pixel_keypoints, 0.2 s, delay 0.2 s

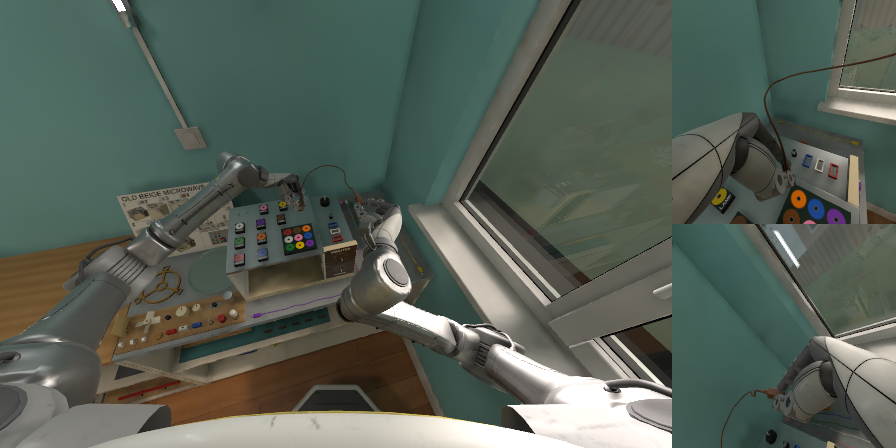R 66 -48 550, -49 -44 75, 86 -40 32, 1, tips 16 38 134, 17 60 135, 7 49 68, -11 47 60. L -117 -64 746, 42 76 49, -51 65 -57, 0, tips 16 -37 133, 18 -59 135, 7 -49 68, -11 -47 60. Base. Head 0 49. Camera 1636, 0 -66 -75

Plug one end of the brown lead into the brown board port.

R537535605509509605513505600t497509498i502492498m500500501r500500500 L440425499457475495463468503t503472488i506528486m500500500r500501500 B500500500 E499500
